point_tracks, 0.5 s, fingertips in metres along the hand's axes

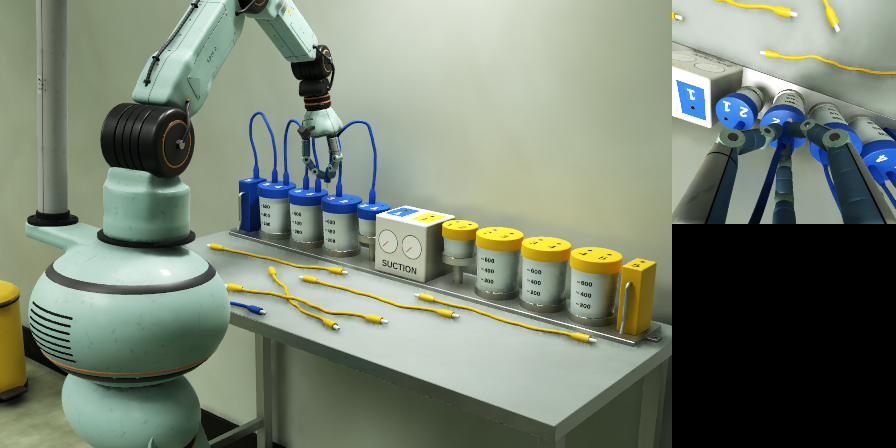R -18 -117 2140, 14 95 28, -59 -14 80, 8, tips 0 -10 145, 11 7 145, -11 7 145. Base. Camera 676, 0 -96 -27
0: (319.4, 119.9, 2.107)
1: (330.9, 172.2, 2.129)
2: (323.8, 170.9, 2.152)
3 thumb: (0.000, -0.010, 0.145)
4 index: (0.011, 0.007, 0.145)
5 middle: (-0.011, 0.007, 0.145)
base: (0.000, 0.000, 0.000)

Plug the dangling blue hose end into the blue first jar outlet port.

0: (337.1, 123.6, 2.145)
1: (358.7, 173.6, 2.153)
2: (342.0, 172.6, 2.204)
3 thumb: (0.000, 0.023, 0.118)
4 index: (-0.029, -0.016, 0.102)
5 middle: (0.029, -0.017, 0.101)
